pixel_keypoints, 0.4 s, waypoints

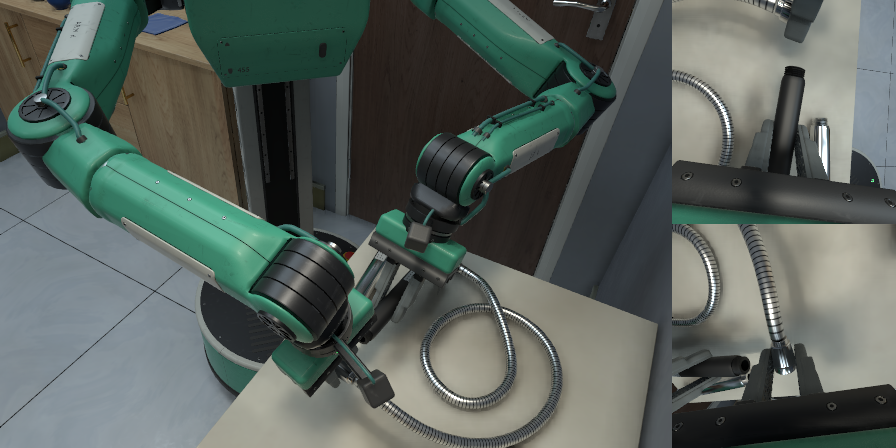R 5 173 633, 16 55 82, -66 67 -33, 23. L 72 112 712, -34 86 39, -80 -48 35, 23. Camera 605, 1 -75 -66

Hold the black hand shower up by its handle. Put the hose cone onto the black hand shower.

R462689431542660411535682442 L601460488544570444557581469
